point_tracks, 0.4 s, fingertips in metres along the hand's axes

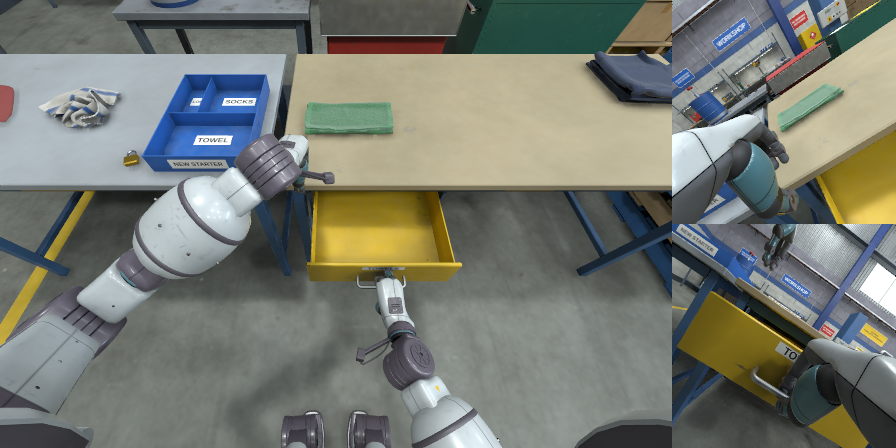R 133 189 802, 0 3 100, 0 -100 3, 0, tips 21 50 152, 29 68 155, 6 69 155. L -91 -124 697, 0 35 94, 1 94 -35, 44, tips 22 -26 153, 30 -91 155, 6 -90 155. Base. Head 0 58. Camera 1439, 0 -53 -85
0: (387.7, 296.7, 0.682)
1: (379.8, 290.2, 0.802)
2: (379.8, 283.4, 0.803)
3 thumb: (0.021, 0.050, 0.152)
4 index: (0.029, 0.068, 0.155)
5 middle: (0.006, 0.069, 0.155)
10: (293.0, 146.1, 0.585)
11: (299.3, 186.0, 0.686)
12: (300.2, 164.2, 0.708)
13 thumb: (0.022, -0.026, 0.153)
14 index: (0.030, -0.091, 0.155)
15 middle: (0.006, -0.090, 0.155)
base: (0.000, 0.000, 0.000)
head: (0.001, 1.013)

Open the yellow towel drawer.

0: (388.6, 300.5, 0.673)
1: (380.4, 294.1, 0.793)
2: (380.3, 287.2, 0.794)
3 thumb: (0.024, 0.076, 0.141)
4 index: (0.029, 0.042, 0.143)
5 middle: (0.007, 0.058, 0.149)
10: (292.8, 146.2, 0.584)
11: (299.2, 186.2, 0.685)
12: (300.1, 164.3, 0.707)
14 index: (0.029, -0.091, 0.155)
head: (0.003, 1.014)
